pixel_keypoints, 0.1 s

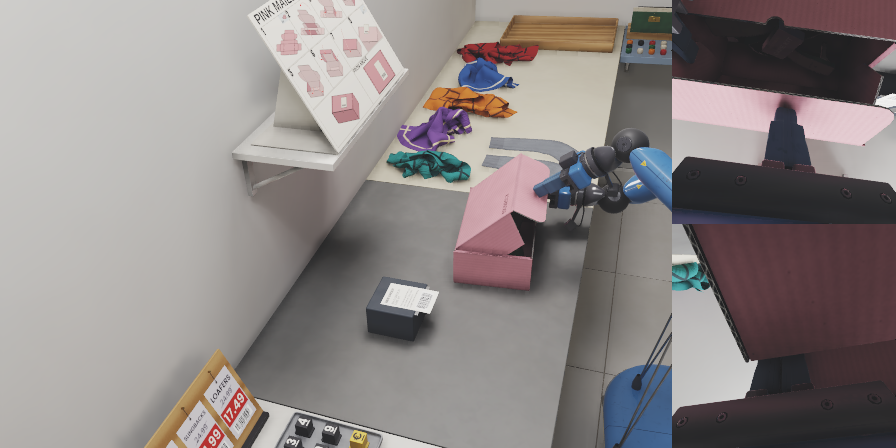R 492 -96 1786, -93 -15 34, -37 50 -78, 6. L 482 -81 1598, -67 39 63, -39 54 -75, 0. Base. Camera 1076, -9 -83 -56

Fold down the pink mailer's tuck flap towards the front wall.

R732453500686438505683451495 L748414500701452499703443502 B500500500
